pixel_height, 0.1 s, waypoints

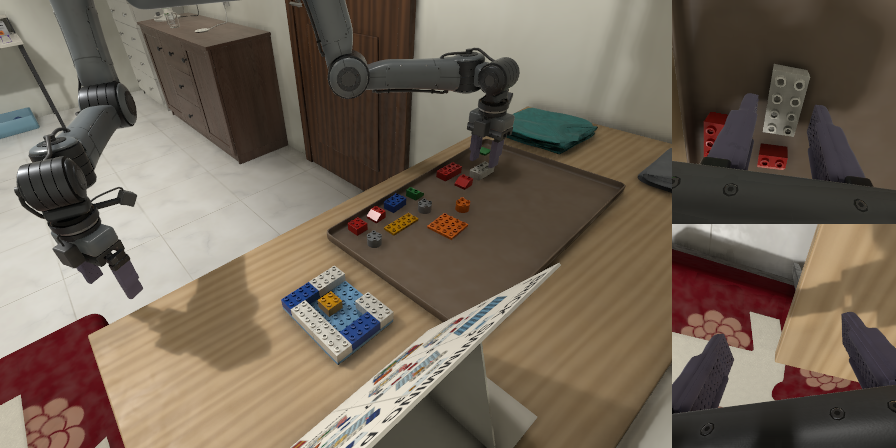R -441 482 493, 0 100 0, 91 1 -41, 94. L 346 509 899, 0 100 0, 63 0 -77, 44. Base. Camera 560, -5 61 79, 100 7 0

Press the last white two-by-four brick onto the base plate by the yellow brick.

R111280079500499500500 L483161041500499500500 B500500500
